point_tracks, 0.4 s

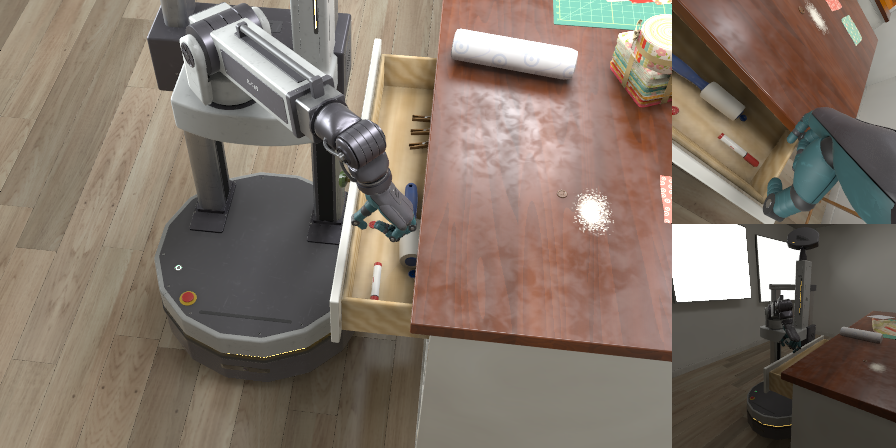R 83 17 1685, -33 67 67, 94 29 17, 32, tips 15 13 110, 15 82 110, 6 36 87, -8 31 78, -18 32 70. Camera 2259, -2 -63 -78
0: (402.1, 188.7, 1.605)
1: (365.8, 228.1, 1.681)
2: (390.8, 235.9, 1.690)
3: (0.015, 0.013, 0.110)
4: (0.015, 0.082, 0.110)
5: (0.006, 0.036, 0.087)
6: (-0.008, 0.031, 0.078)
7: (-0.018, 0.032, 0.070)

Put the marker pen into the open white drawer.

0: (403.7, 162.7, 1.550)
1: (365.5, 204.2, 1.626)
2: (392.1, 212.7, 1.635)
3: (0.015, 0.012, 0.111)
4: (0.015, 0.084, 0.111)
5: (0.007, 0.036, 0.087)
